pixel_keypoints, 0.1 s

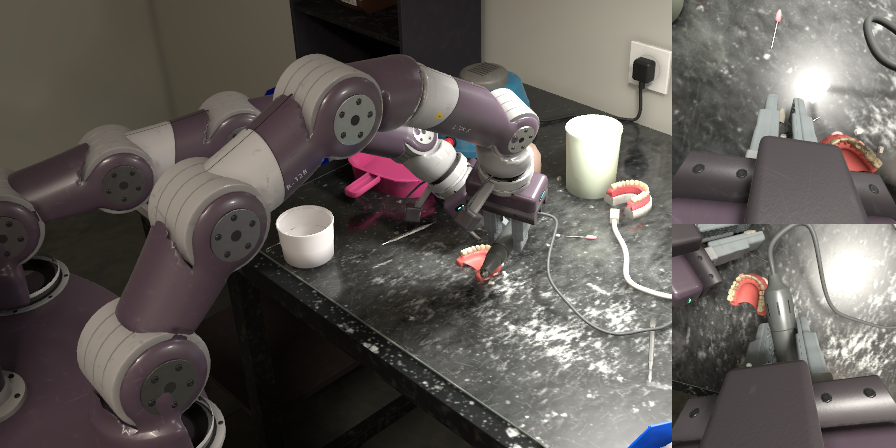R 236 16 1297, 16 61 78, 87 29 -40, 26. L 271 13 1447, 73 62 28, -23 62 -75, 14. Camera 835, -9 -84 -54

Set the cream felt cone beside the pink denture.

R668430500663512496676518504 L621438502674521503676503501
